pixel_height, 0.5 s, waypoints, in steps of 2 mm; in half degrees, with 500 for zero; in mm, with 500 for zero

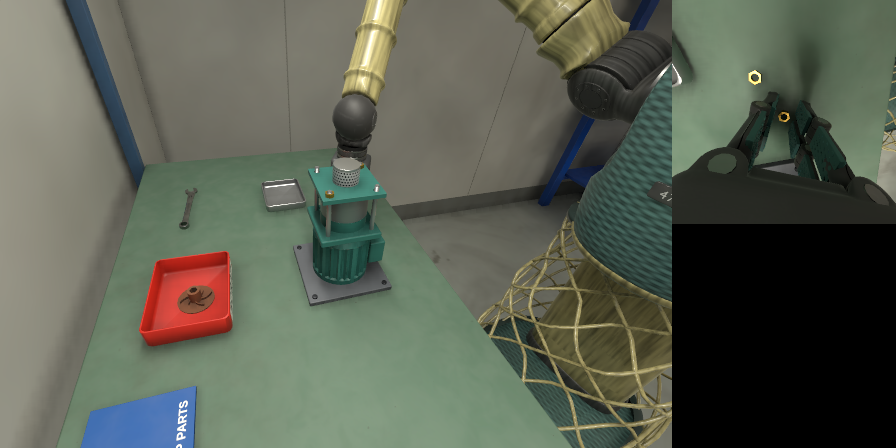R 48 456 636, 0 100 0, 97 0 -23, 25. Camera 1234, 3 61 79, 100 -5 0

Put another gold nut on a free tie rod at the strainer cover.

R346212388500500500481
